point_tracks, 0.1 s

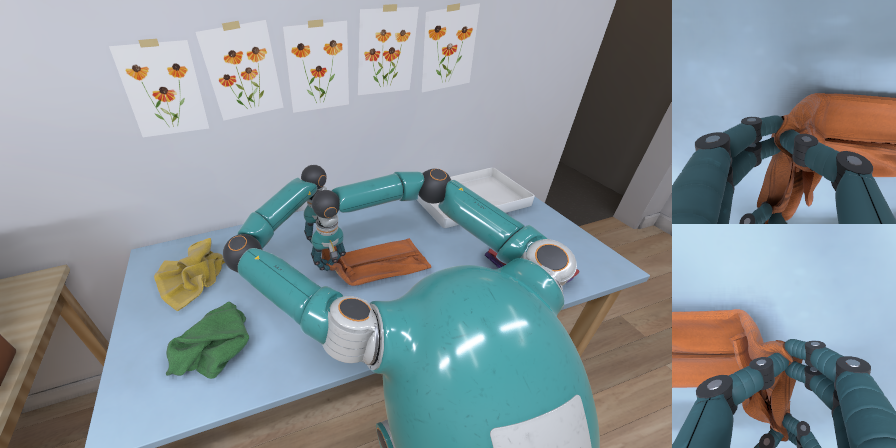R -21 117 1059, 2 71 70, -95 22 -21, 0, tips 0 -4 142, 12 8 146, -12 8 146. L -46 54 1147, 7 79 61, 95 -23 19, 0, tips 0 4 141, 12 -9 145, -12 -9 145. Base. Camera 843, -6 -80 -60
0: (326.6, 234.4, 0.975)
1: (331.1, 261.3, 1.061)
2: (324.7, 263.0, 1.057)
3: (0.000, -0.004, 0.142)
4: (0.012, 0.008, 0.146)
5: (-0.012, 0.008, 0.146)
10: (317.0, 209.3, 1.075)
11: (323.8, 238.8, 1.149)
12: (317.8, 240.3, 1.145)
13: (0.000, 0.004, 0.141)
14: (0.012, -0.009, 0.145)
15: (-0.012, -0.009, 0.145)
base: (0.000, 0.000, 0.000)

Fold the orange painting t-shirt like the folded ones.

0: (333.4, 227.9, 0.968)
1: (337.5, 255.6, 1.054)
2: (331.1, 257.2, 1.050)
3: (0.000, 0.003, 0.139)
4: (0.012, -0.002, 0.141)
5: (-0.012, -0.001, 0.141)
10: (323.1, 203.3, 1.068)
11: (329.5, 233.3, 1.143)
12: (323.5, 234.8, 1.139)
13: (0.000, -0.017, 0.127)
14: (0.012, 0.012, 0.134)
15: (-0.012, 0.013, 0.133)
